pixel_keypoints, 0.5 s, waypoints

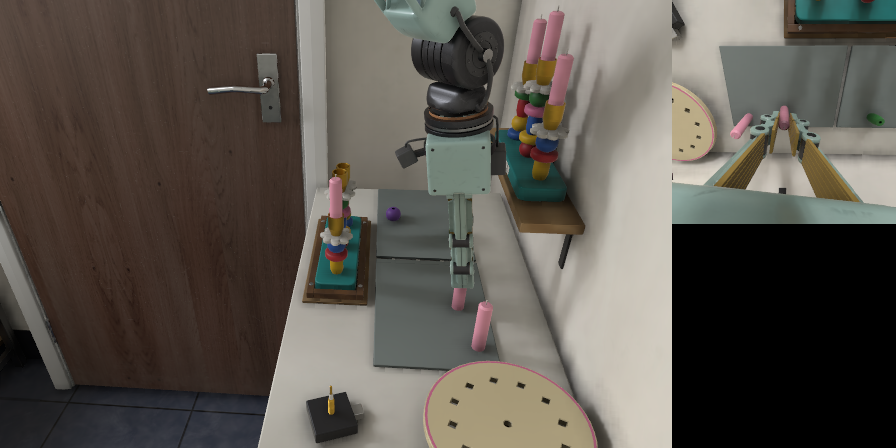R 198 70 834, 14 85 51, 21 -53 82, 19. Base. Camera 599, -1 -84 -54

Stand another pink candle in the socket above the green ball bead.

R616440490617551494618533488 B500500500
